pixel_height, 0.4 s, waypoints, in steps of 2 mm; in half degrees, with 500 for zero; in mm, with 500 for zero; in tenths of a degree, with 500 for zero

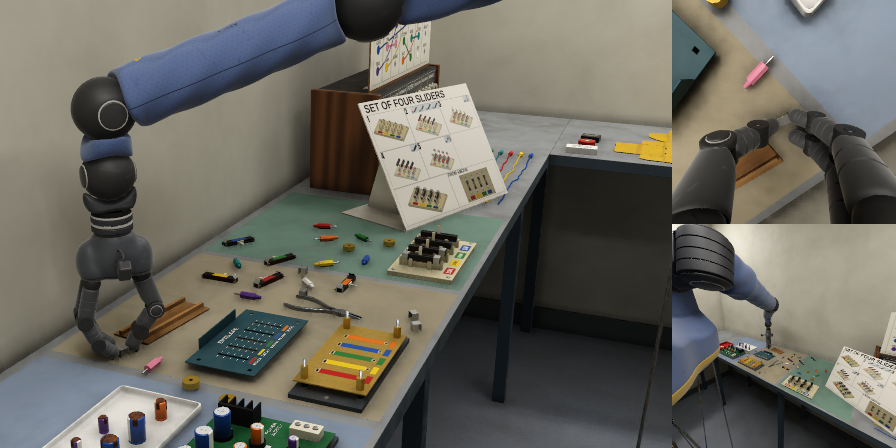R -317 593 1181, 1 100 0, -93 1 -36, 11, tips 0 -18 177, 15 16 178, -15 17 178. Base. Camera 1465, 1 32 95, 100 -2 0

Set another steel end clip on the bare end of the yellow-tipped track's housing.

R120339436500500500489t500507497i500495498m500496499 B500500500
